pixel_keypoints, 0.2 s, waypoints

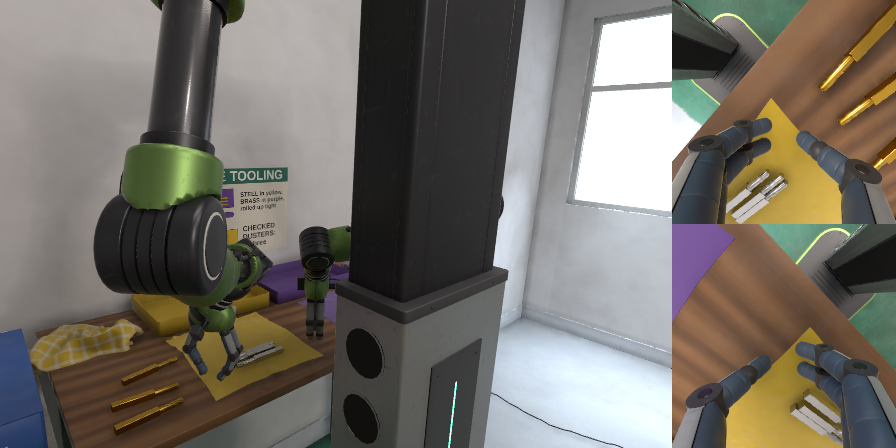R -50 257 975, -4 98 21, -1 21 -98, 25, tips 0 -21 145, 12 20 147, -12 21 147. L -245 288 795, -4 98 20, -99 -7 14, 25, tips 0 21 146, 12 -21 146, -12 -20 147. Base. Camera 1344, 4 -98 -21

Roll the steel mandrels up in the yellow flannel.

R478590489475652493478667486t500500500i500500500m500500500 L378632500371712504387718496t500500500i500500500m500500500 B500500500
